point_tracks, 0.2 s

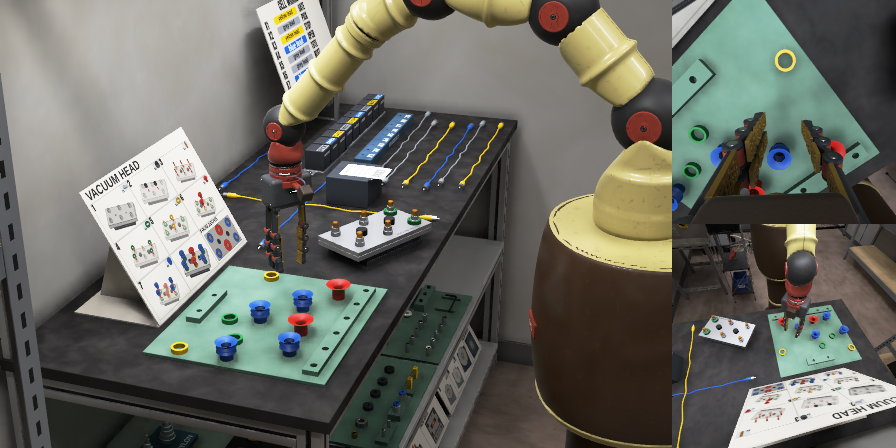R -96 66 2141, 1 92 40, 84 -23 49, 45. Camera 1006, -1 -92 -40
0: (285.8, 200.7, 2.093)
1: (273.6, 259.6, 2.125)
2: (301.4, 251.9, 2.157)

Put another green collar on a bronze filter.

0: (263.9, 211.9, 2.057)
1: (252.3, 272.1, 2.086)
2: (279.1, 263.1, 2.123)
